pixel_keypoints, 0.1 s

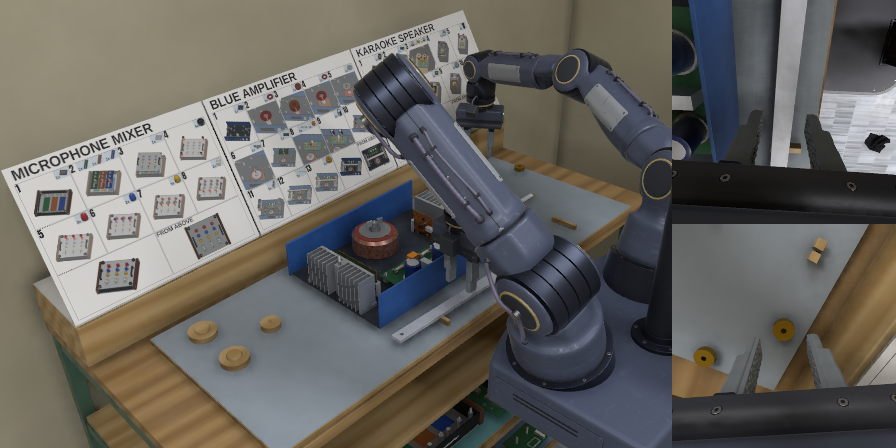R 361 -184 1852, 6 86 51, -95 -11 30, 42. L 237 106 1385, 6 86 51, 64 36 -68, 40. Base. Camera 1730, -6 -85 -51

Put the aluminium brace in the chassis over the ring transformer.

R642324500 L625519510634607509611588509 B500500500
